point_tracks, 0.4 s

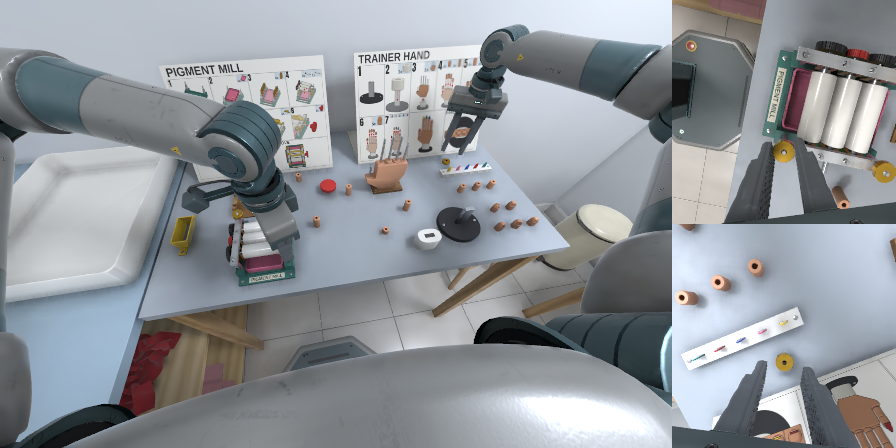R 367 -238 702, 0 57 82, -93 -29 20, 40. L -109 54 471, 0 57 82, -51 -70 49, 23. Camera 499, 0 -57 -82
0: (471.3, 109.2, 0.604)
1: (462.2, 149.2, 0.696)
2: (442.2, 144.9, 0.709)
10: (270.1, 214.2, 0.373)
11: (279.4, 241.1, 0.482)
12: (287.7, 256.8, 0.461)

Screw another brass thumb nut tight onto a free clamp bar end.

0: (471.3, 109.1, 0.604)
1: (462.2, 149.2, 0.696)
2: (442.2, 144.9, 0.709)
10: (270.0, 214.1, 0.373)
11: (272.1, 244.8, 0.477)
12: (294.6, 253.0, 0.466)
